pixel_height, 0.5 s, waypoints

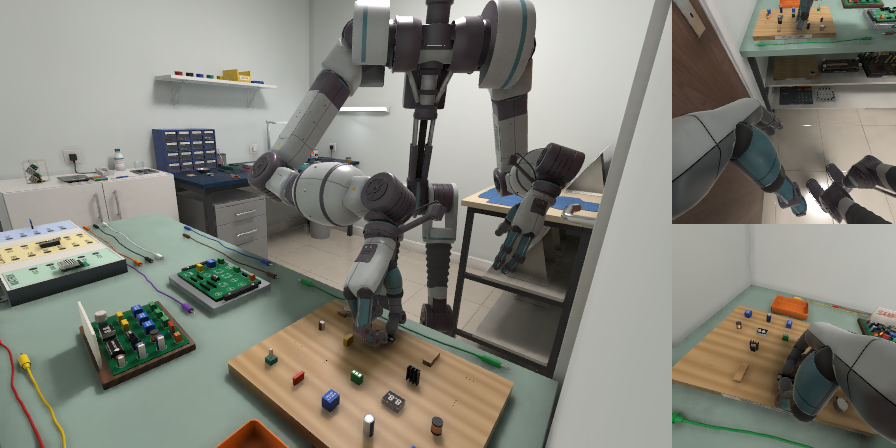R 91 353 477, 25 94 -23, -71 2 -70, 2, tips 24 42 133, 27 72 136, 9 56 78. L 448 326 838, -22 88 42, 33 -34 88, 119, tips 21 14 152, 30 -130 154, 6 -130 154. Base. Camera 376, 1 31 95, 100 -2 0

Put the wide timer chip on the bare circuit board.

R383329040500500500498t501511495i501490495m500500500 L500247050t500500500i500500500m500500500 B500500500
